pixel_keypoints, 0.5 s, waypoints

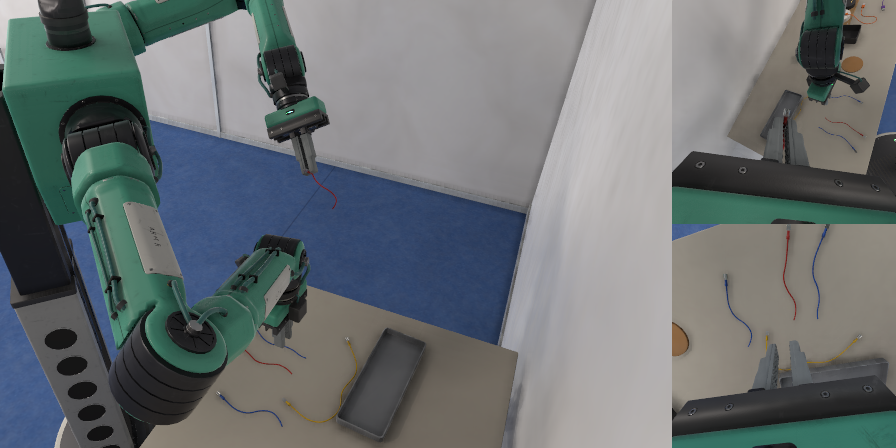R -103 218 1076, -3 78 63, 45 -55 71, 15. L -51 -106 1045, 25 96 -15, -91 28 32, 4. Camera 988, 3 -78 -63

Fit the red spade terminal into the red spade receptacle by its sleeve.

R421584584418652580430637576 L455334521469416500477411506
